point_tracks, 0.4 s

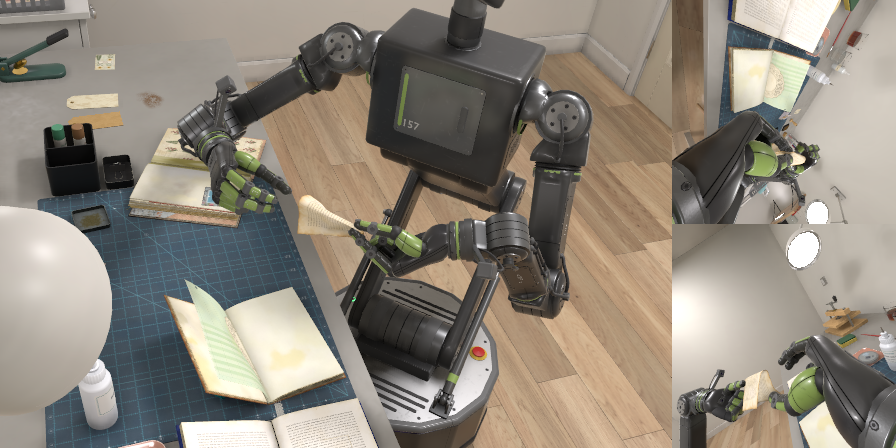R -95 -46 1176, 87 48 -13, -34 37 -86, 44, tips 15 18 124, 23 76 126, 7 77 125, -10 40 66, -22 39 60. L 37 10 1146, -86 -50 -10, 48 -75 -45, 0, tips 13 -41 124, 19 -53 126, 6 -45 63, -10 -43 56, -22 -42 51. Camera 1024, 8 -75 -65
0: (209.9, 157.7, 1.192)
1: (282.7, 187.1, 1.203)
2: (266.0, 200.9, 1.148)
3: (0.015, 0.018, 0.124)
4: (0.023, 0.076, 0.126)
5: (0.007, 0.077, 0.125)
6: (-0.010, 0.040, 0.066)
7: (-0.022, 0.039, 0.060)
10: (425.8, 268.0, 1.159)
11: (362.2, 224.6, 1.142)
12: (355.7, 234.4, 1.151)
13: (0.013, -0.041, 0.124)
14: (0.019, -0.053, 0.126)
15: (0.006, -0.045, 0.063)
16: (-0.010, -0.043, 0.056)
17: (-0.022, -0.042, 0.051)

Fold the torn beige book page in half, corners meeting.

0: (219.3, 168.7, 1.198)
1: (291.1, 197.6, 1.205)
2: (275.7, 212.5, 1.159)
3: (0.015, 0.021, 0.124)
4: (0.024, 0.072, 0.126)
5: (0.007, 0.072, 0.125)
6: (-0.011, 0.040, 0.066)
7: (-0.021, 0.039, 0.059)
10: (425.9, 268.2, 1.158)
11: (362.3, 224.8, 1.142)
12: (355.8, 234.6, 1.150)
13: (0.017, -0.059, 0.117)
14: (0.020, -0.034, 0.118)
15: (0.007, -0.044, 0.063)
17: (-0.021, -0.042, 0.051)
